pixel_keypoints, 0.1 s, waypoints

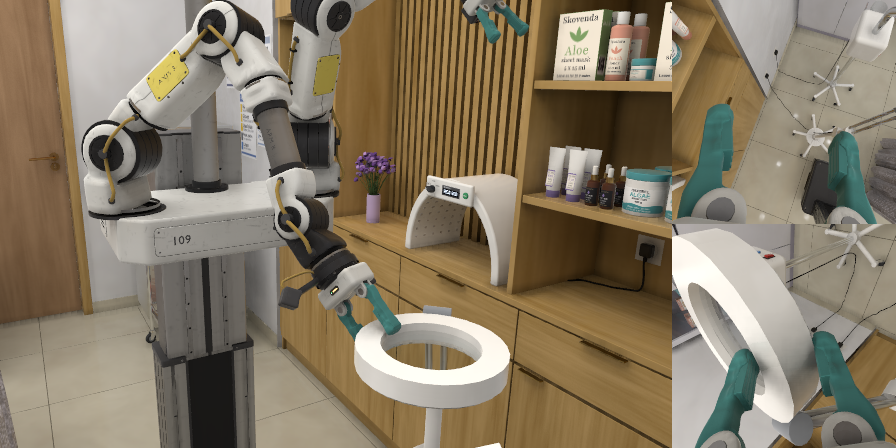R 55 147 733, 54 79 -28, -54 59 60, 41. L 320 -359 1018, 50 84 -20, -78 33 -53, 72. Camera 1520, 1 -97 -25

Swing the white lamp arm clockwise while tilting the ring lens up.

R493553498544657518536668486 L634144499654218499684207499
